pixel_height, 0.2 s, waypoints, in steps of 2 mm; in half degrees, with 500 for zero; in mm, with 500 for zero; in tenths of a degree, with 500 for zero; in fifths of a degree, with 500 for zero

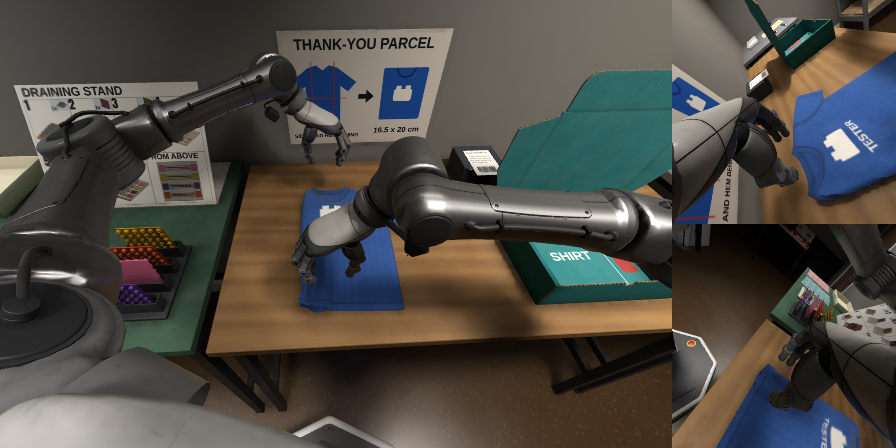R -8 437 272, 0 100 0, -100 0 -6, 51, tips 13 17 134, 25 84 135, 6 85 135, -11 85 131. L -27 437 611, 0 100 0, -100 0 -6, 51, tips 13 -17 134, 25 -84 135, 7 -85 135, -12 -85 131. Base. Head 22 48. Camera 1367, 0 75 67, 100 0 0

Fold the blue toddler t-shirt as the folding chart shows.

R340273462500500500501t500500500i500500500m500500500r500500500 L332161461500500500501t500500500i500500500m500500500r500500500 B500500500
